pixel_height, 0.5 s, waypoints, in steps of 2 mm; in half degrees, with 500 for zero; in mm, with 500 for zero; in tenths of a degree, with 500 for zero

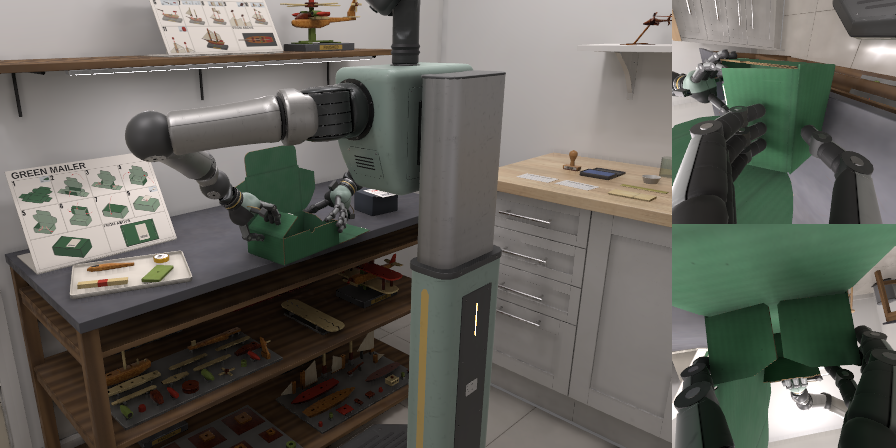R -60 561 1763, -57 49 -66, 72 -8 -68, 126, tips 0 -90 136, 23 82 142, 0 86 139, -23 57 147. L -206 526 1592, 46 69 56, -49 72 -49, 40, tips 0 29 145, 23 -30 147, 0 -28 147, -23 -28 147. Base. Camera 1423, 0 31 95, 100 1 0

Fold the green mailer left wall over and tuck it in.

R317221430500500500500t500494494i500512491m500513491r500519498 L265228447500500500501t500500500i500498501m500500500r500501500 B500500500
